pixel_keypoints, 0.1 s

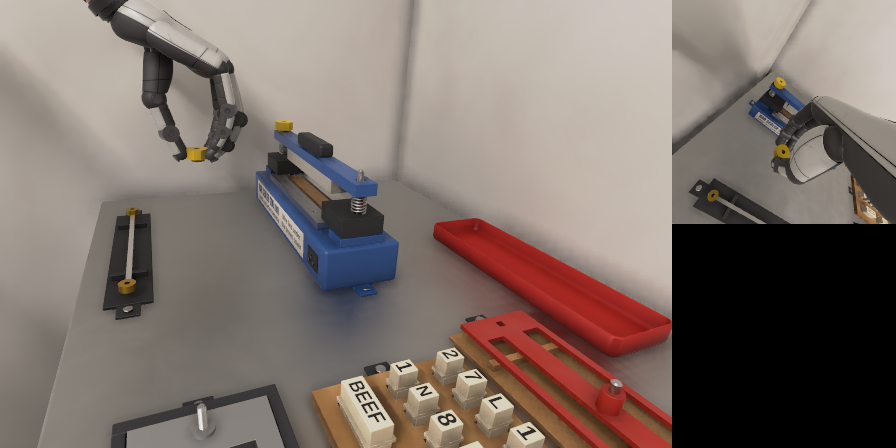R -206 -114 626, -4 93 37, 90 -13 42, 21, tips 21 44 176, 30 86 178, 6 88 178, -18 82 173, -39 85 155. Base. Camera 266, 5 -93 -38

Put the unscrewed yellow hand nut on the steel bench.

R339272561338394564354393552t502514496i500492497m501496499l501500500 B500500500
